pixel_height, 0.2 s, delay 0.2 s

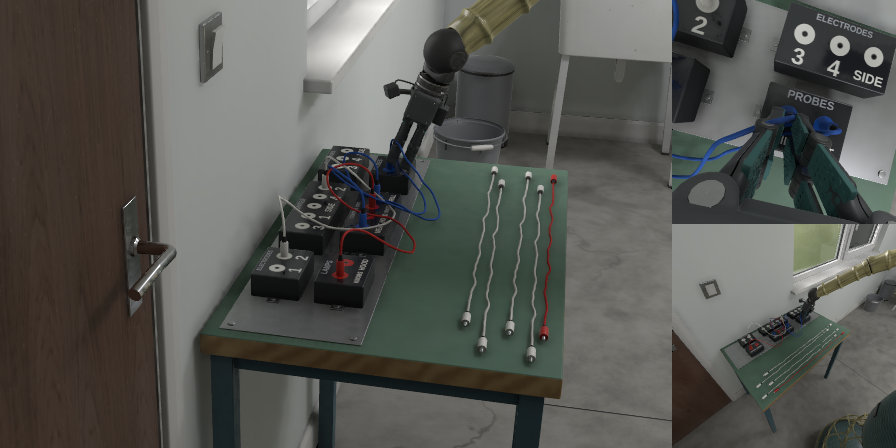R 146 728 2001, -32 95 5, 21 2 98, 12. Camera 802, 1 40 92, 100 -2 0

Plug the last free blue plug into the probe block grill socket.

R400162059499500498488
